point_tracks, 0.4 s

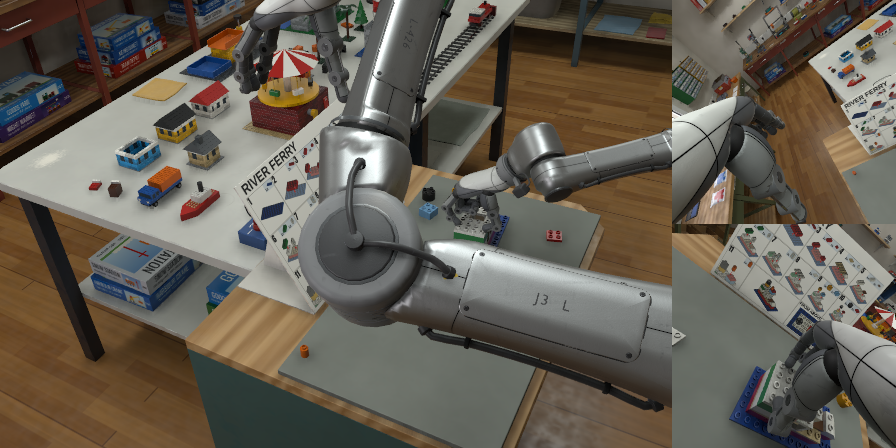R 277 7 1398, 4 80 60, -89 -24 39, 28, tips 15 19 122, 17 80 124, 7 47 74, -11 44 66. L -43 -172 829, 7 80 60, 90 21 -37, 104, tips 9 10 133, 25 -112 135, 6 -113 135, -11 -113 131. Base. Camera 957, -6 -80 -60
0: (474.4, 177.2, 1.326)
1: (480.8, 229.1, 1.389)
2: (458.5, 223.4, 1.407)
3: (0.015, 0.019, 0.122)
4: (0.017, 0.080, 0.124)
5: (0.007, 0.047, 0.074)
6: (-0.011, 0.044, 0.066)
10: (289.7, -17.1, 0.757)
11: (346.1, 88.7, 0.806)
12: (256.5, 75.7, 0.852)
13: (0.009, 0.010, 0.133)
14: (0.025, -0.112, 0.135)
15: (0.006, -0.113, 0.135)
16: (-0.011, -0.113, 0.131)
base: (0.000, 0.000, 0.000)

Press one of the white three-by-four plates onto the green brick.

0: (473.7, 176.2, 1.325)
1: (482.7, 228.6, 1.385)
2: (456.3, 222.1, 1.407)
3: (0.013, 0.015, 0.126)
4: (0.016, 0.088, 0.128)
5: (0.007, 0.047, 0.081)
6: (-0.011, 0.043, 0.071)
10: (290.1, -17.8, 0.757)
11: (346.5, 88.1, 0.806)
12: (256.7, 75.0, 0.852)
